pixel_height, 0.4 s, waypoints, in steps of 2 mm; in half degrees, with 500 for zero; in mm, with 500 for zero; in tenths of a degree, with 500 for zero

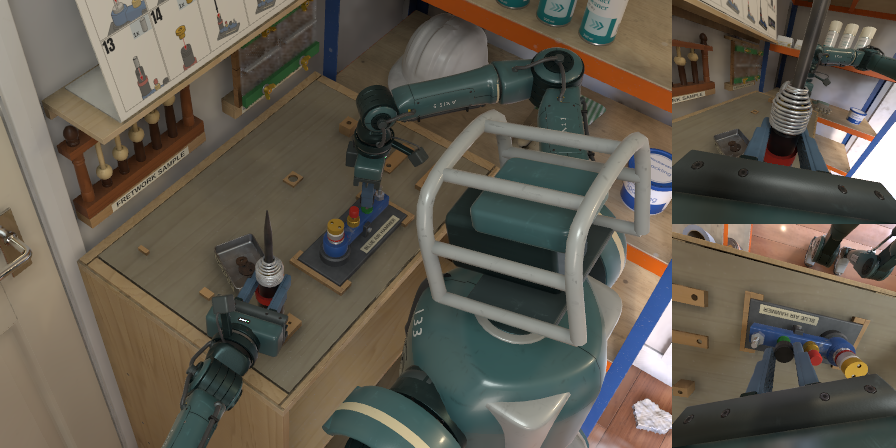R 103 1113 1026, 0 100 -1, -19 -1 -98, 26. L -61 1014 750, 32 9 94, 95 0 -33, 35. Base. Camera 2101, 3 76 65, 100 -4 0

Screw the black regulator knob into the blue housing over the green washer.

R368197489500500500491 L271278545500500500491 B500500500
